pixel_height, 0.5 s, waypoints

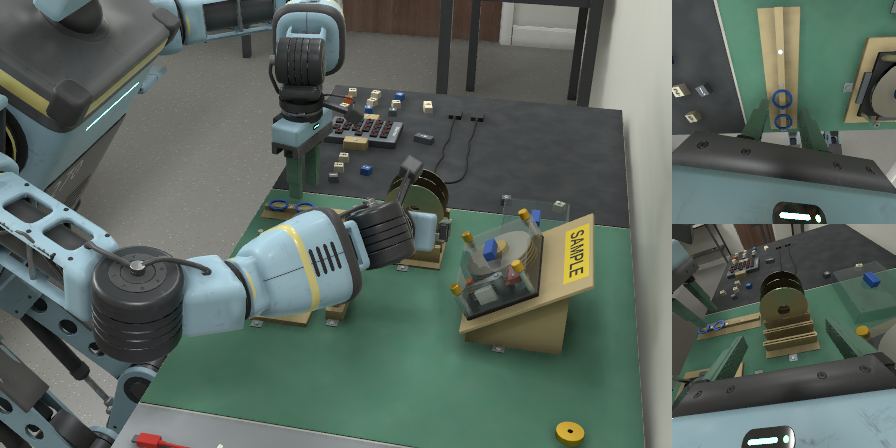R 94 678 1145, 20 43 88, 97 1 -23, 110. L -54 706 1311, 0 100 0, -48 0 -88, 41. Base. Camera 765, 0 51 86, 100 0 0

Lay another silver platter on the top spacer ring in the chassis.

R409217058500501499500 L304192040500500500500 B500500500
